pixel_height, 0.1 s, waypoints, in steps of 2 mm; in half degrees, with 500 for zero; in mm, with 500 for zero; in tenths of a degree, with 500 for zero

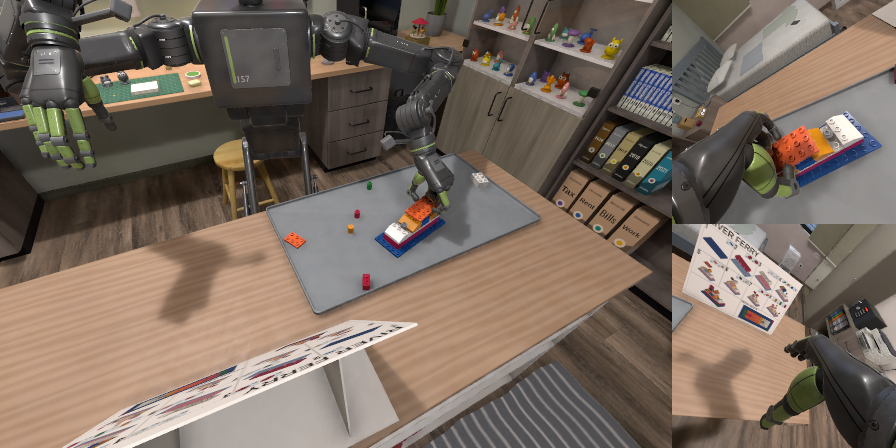R -396 275 463, 0 100 0, 17 0 -99, 96, tips 15 -12 123, 21 106 124, 4 106 125, -13 107 122, -28 104 102. L 231 519 578, -4 100 -3, -64 0 77, 26, tips 17 -19 107, 16 -76 108, 6 -45 63, -10 -42 56, -22 -42 51. Base. Camera 1390, 1 71 70, 100 -1 0

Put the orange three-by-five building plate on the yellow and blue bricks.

R098141558500500500500 L423208434500500500485t500488497i501510497m500500500r500501501l500500500 B500500500
